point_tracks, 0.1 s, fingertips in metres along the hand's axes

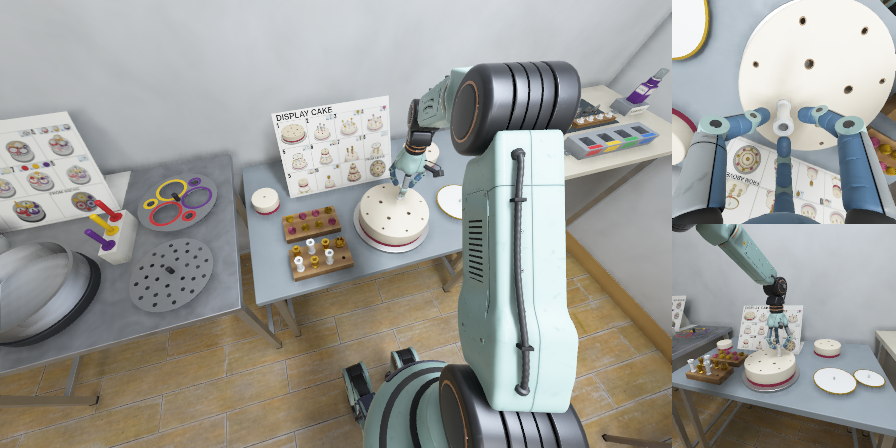R 221 -124 828, 0 58 82, -96 22 -15, 37, tips 0 -27 146, 23 13 146, -23 13 146. Base. Camera 746, 0 -57 -82
0: (411.2, 156.4, 0.730)
1: (410.2, 183.6, 0.832)
2: (394.1, 187.1, 0.823)
3 thumb: (0.000, -0.027, 0.146)
4 index: (0.023, 0.013, 0.146)
5 middle: (-0.023, 0.013, 0.146)
base: (0.000, 0.000, 0.000)

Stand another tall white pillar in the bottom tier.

0: (411.9, 151.8, 0.713)
1: (411.0, 180.2, 0.816)
2: (394.2, 183.7, 0.807)
3 thumb: (0.000, -0.027, 0.147)
4 index: (0.024, 0.014, 0.146)
5 middle: (-0.024, 0.013, 0.146)
